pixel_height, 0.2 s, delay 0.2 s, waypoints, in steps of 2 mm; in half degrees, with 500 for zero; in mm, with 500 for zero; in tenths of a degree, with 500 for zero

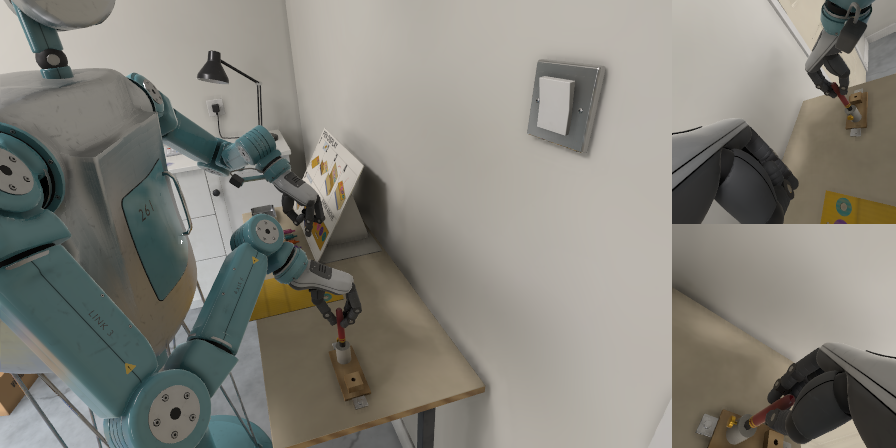R -36 500 563, 7 100 0, 100 -7 -5, 5, tips 15 36 124, 24 56 125, 6 55 126. L -100 430 777, 6 100 -4, -88 8 47, 0, tips 21 -44 80, 17 -48 124, 6 -44 74. Base. Camera 1353, -4 47 88, 100 8 0

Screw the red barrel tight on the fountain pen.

R338317427499534500495t501509498i499496499m500494497 L307230461500500500500t500500500i500500500m500500500 B500500500
